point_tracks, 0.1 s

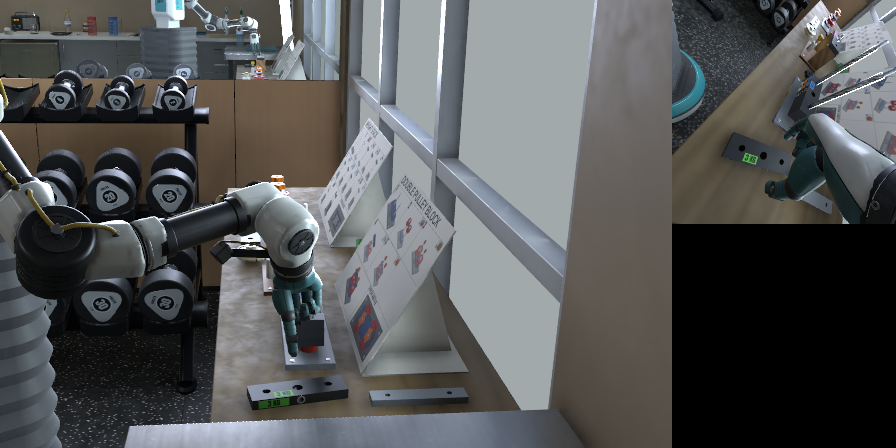R -70 186 1265, 10 98 15, -6 -14 99, 48, tips 15 4 124, 15 90 126, 6 44 74, -10 40 66, -21 39 59. Base. Camera 661, 2 -95 -30
0: (283.0, 265.7, 1.247)
1: (291.5, 345.0, 1.231)
2: (291.4, 332.9, 1.298)
3: (0.015, 0.004, 0.124)
4: (0.015, 0.090, 0.126)
5: (0.006, 0.044, 0.074)
6: (-0.010, 0.040, 0.066)
7: (-0.021, 0.039, 0.059)
base: (0.000, 0.000, 0.000)

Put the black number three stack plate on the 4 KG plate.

0: (280.9, 272.6, 1.236)
1: (295.0, 351.1, 1.235)
2: (288.7, 334.8, 1.300)
7: (-0.021, 0.039, 0.060)
base: (0.000, 0.000, -0.001)
